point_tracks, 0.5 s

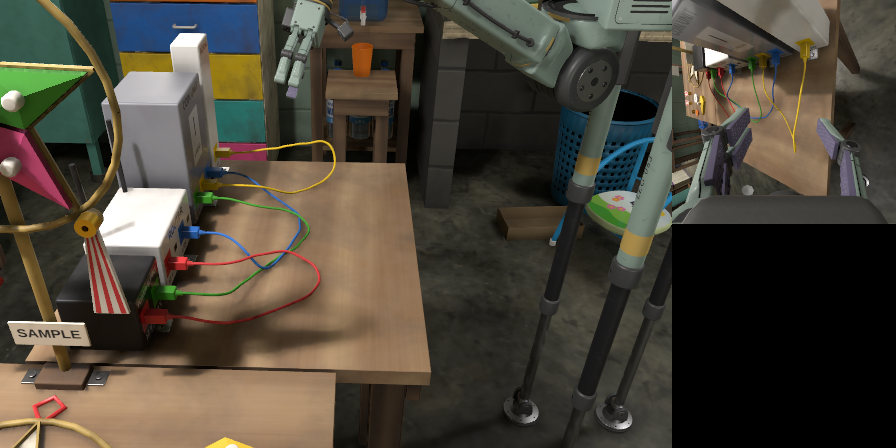R -85 -260 1159, -28 96 -5, 2 6 100, 79. Base. Camera 1387, 0 -83 -55
0: (307.8, 23.4, 1.165)
1: (287.0, 75.8, 1.109)
2: (292.0, 91.1, 1.209)
base: (0.000, 0.000, 0.000)

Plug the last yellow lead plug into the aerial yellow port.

done
